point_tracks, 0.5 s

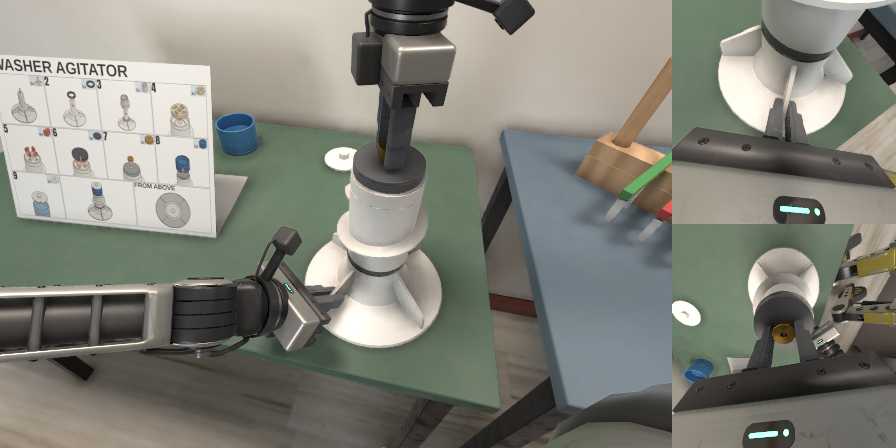R 61 -86 369, 0 70 72, 14 71 -69, 29. L -6 110 496, 61 11 79, 61 57 -55, 6. Base. Head -22 46. Camera 471, 0 -70 -72
0: (406.0, 25.1, 0.283)
1: (383.9, 134.7, 0.386)
2: (395.2, 159.0, 0.352)
10: (270.2, 303.0, 0.402)
11: (336.4, 302.4, 0.489)
12: (326.0, 290.6, 0.503)
base: (0.000, 0.000, 0.000)
head: (-0.380, 0.800)

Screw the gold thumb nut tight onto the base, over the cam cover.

0: (407.1, 25.1, 0.283)
1: (384.3, 131.3, 0.391)
2: (396.8, 163.2, 0.347)
10: (270.6, 303.2, 0.402)
11: (337.0, 302.9, 0.489)
12: (326.1, 290.3, 0.503)
